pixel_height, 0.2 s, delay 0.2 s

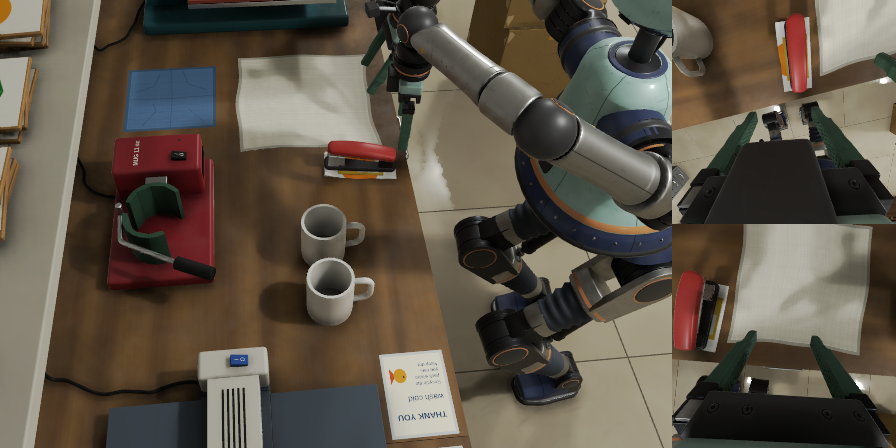R 101 1008 1162, -42 91 -5, -11 0 99, 80. L 154 947 946, 0 100 0, 6 0 100, 80. Camera 1105, 2 80 60, 100 -3 0

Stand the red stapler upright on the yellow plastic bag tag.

R369073098 L402125157
